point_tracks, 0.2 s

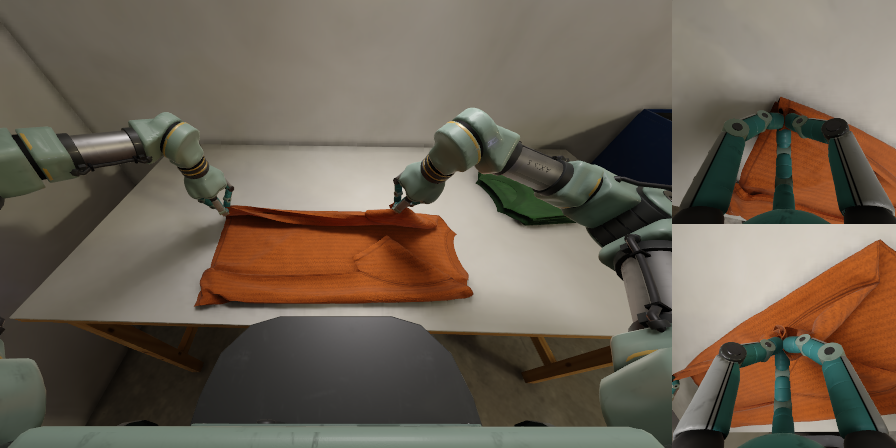R 163 -53 584, -18 33 93, 41 88 -24, 1, tips 0 -9 144, 7 3 144, -8 2 144. L -322 -47 657, 0 52 86, 50 -74 45, 2, tips 0 9 144, 7 -3 143, -9 -5 144. Base. Head 0 48. Camera 1320, 0 -67 -75
0: (424.5, 177.9, 0.472)
1: (397.0, 198.7, 0.586)
2: (400.9, 205.7, 0.581)
3: (0.000, -0.009, 0.144)
4: (0.007, 0.003, 0.144)
5: (-0.008, 0.002, 0.144)
10: (202.1, 177.8, 0.555)
11: (225.7, 203.8, 0.662)
12: (220.0, 209.3, 0.652)
13: (0.000, 0.009, 0.144)
14: (0.007, -0.003, 0.143)
15: (-0.009, -0.005, 0.144)
base: (0.000, 0.000, 0.000)
head: (0.001, 0.836)

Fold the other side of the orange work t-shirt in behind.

0: (424.8, 186.1, 0.470)
1: (396.0, 203.8, 0.585)
2: (402.4, 215.3, 0.576)
3: (0.000, 0.008, 0.133)
4: (-0.016, -0.009, 0.126)
5: (0.015, -0.009, 0.127)
10: (201.5, 181.0, 0.551)
11: (226.5, 204.9, 0.661)
12: (218.7, 212.7, 0.648)
13: (0.000, -0.008, 0.133)
14: (-0.014, 0.008, 0.127)
15: (0.014, 0.008, 0.127)
head: (-0.001, 0.836)
